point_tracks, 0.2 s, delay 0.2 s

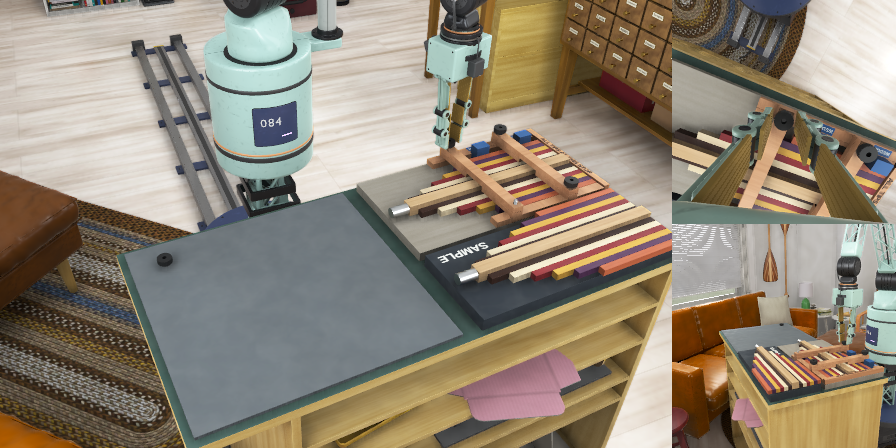R 266 -210 1629, 0 79 61, 76 -40 52, 35. Camera 927, 0 -79 -61
0: (453.8, 86.7, 1.556)
1: (440.4, 137.3, 1.615)
2: (456.3, 129.5, 1.643)

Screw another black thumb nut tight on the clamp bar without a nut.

0: (453.8, 86.7, 1.556)
1: (443.2, 136.0, 1.619)
2: (453.5, 130.6, 1.639)
